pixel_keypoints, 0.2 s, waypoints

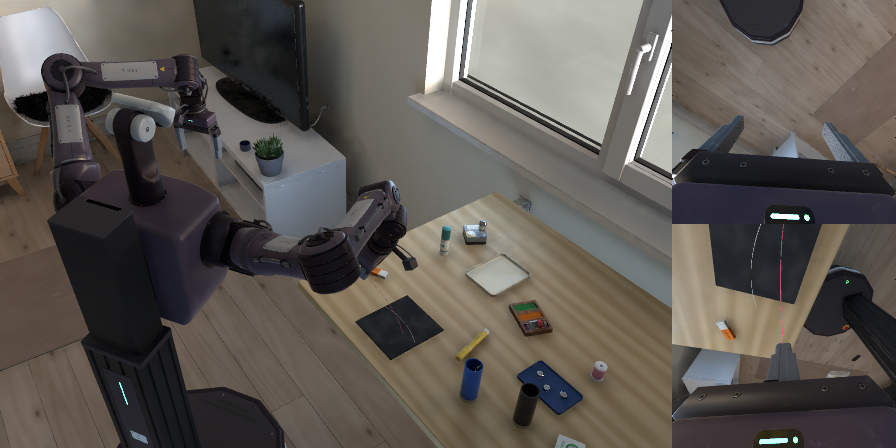R 70 121 1545, -25 61 75, -60 51 -62, 0. L -389 -214 1817, 1 78 62, -92 -24 32, 110. Base. Camera 1976, -1 -78 -62

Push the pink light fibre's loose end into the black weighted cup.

R559526470540559473535566473 L358332500346381500384395500 B500500500
